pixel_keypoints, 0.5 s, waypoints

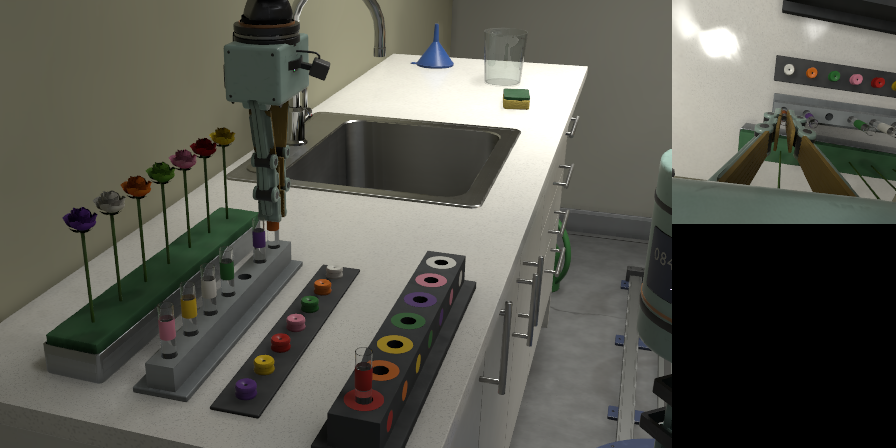R -93 -30 1277, 0 93 38, -31 36 -88, 9. Base. Camera 562, 0 -93 -38

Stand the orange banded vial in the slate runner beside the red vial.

R444287447449410446444416452 B500500500
